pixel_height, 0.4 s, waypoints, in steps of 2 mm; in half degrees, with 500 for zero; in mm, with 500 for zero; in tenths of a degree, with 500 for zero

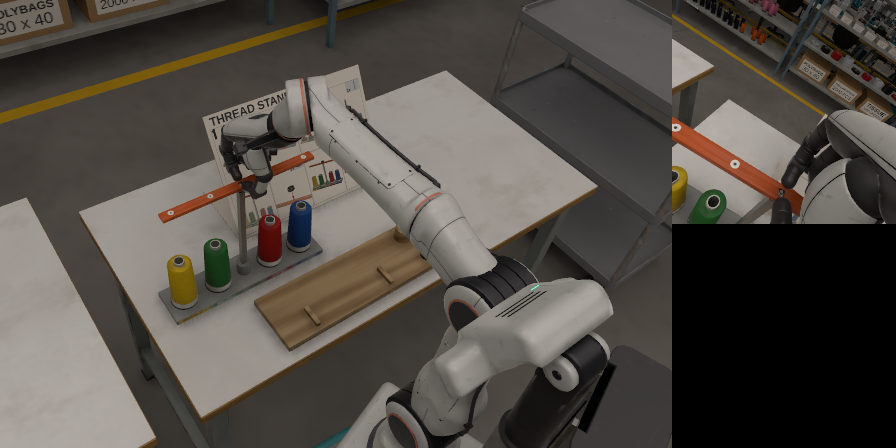R -107 854 853, -7 99 -8, -61 2 80, 3, tips 25 50 155, 25 85 156, 9 64 90, -15 61 80, -31 59 72. Base. Camera 1890, 6 74 67, 100 -8 0

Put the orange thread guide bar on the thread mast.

R243190512500500500497t502515492i503486492m500500500r500500500l501500500 B500500500
